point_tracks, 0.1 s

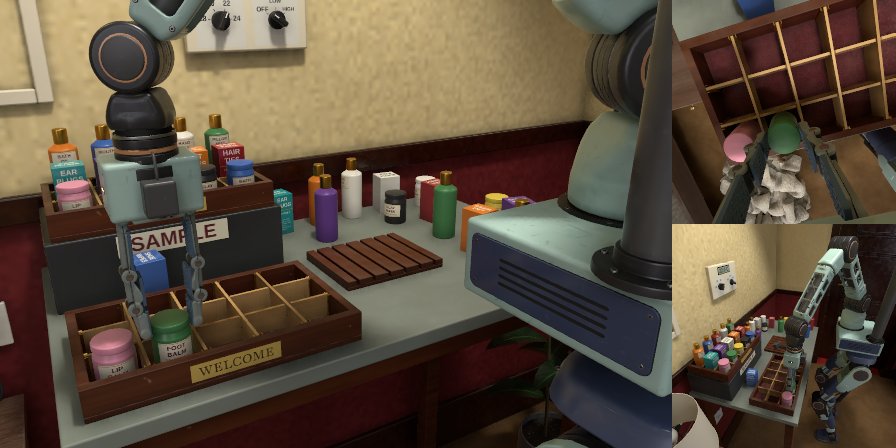R -192 100 644, 2 94 33, 88 -18 44, 44. Base. Camera 1192, -2 -94 -33
0: (154.0, 210.6, 0.604)
1: (138.8, 317.0, 0.631)
2: (195.1, 303.5, 0.658)
base: (0.000, 0.000, 0.000)

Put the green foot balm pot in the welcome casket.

0: (155.1, 216.6, 0.606)
1: (141.2, 322.0, 0.633)
2: (194.1, 309.2, 0.660)
